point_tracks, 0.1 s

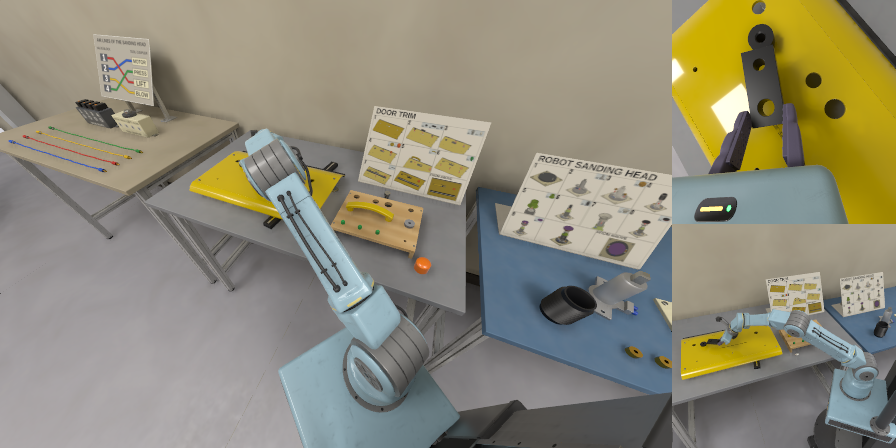R -308 -232 889, -48 10 87, 74 -49 46, 37. Head -30 47. Camera 595, 0 -68 -73
0: (263.5, 153.2, 0.785)
1: (250.9, 167.3, 0.876)
2: (263.7, 162.0, 0.902)
head: (-0.523, 0.821)

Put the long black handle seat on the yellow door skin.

0: (263.7, 157.2, 0.799)
1: (252.8, 170.3, 0.894)
2: (263.0, 165.9, 0.915)
